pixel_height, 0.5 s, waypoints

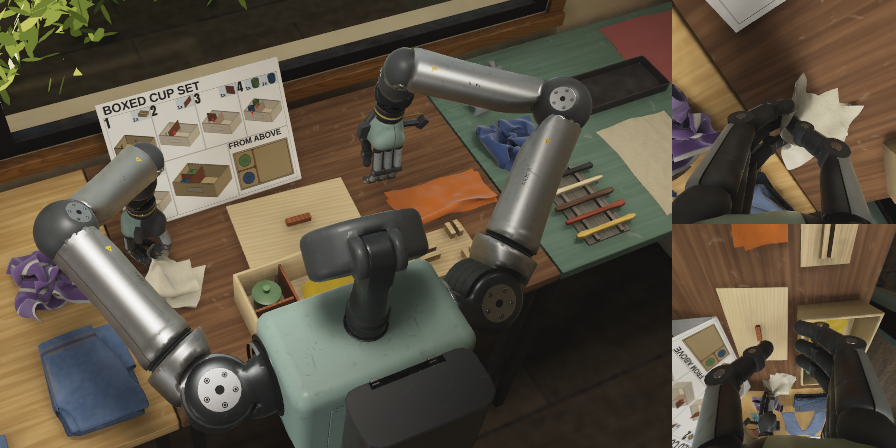R 147 1309 1196, -12 99 -6, 42 0 -91, 24, tips 0 -22 145, 23 20 146, 0 20 146, -23 20 147. L -320 1492 1095, -1 100 1, 100 1 -8, 0, tips 0 10 145, 23 2 145, 0 -7 148, -23 2 145. Base. Camera 1554, 4 78 62, 100 -5 0

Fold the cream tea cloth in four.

R367168242499500502510t500495500i500506500m500505500r500505500 L148250067500500500501t500492497i500500500m500508497r500501500 B500500500
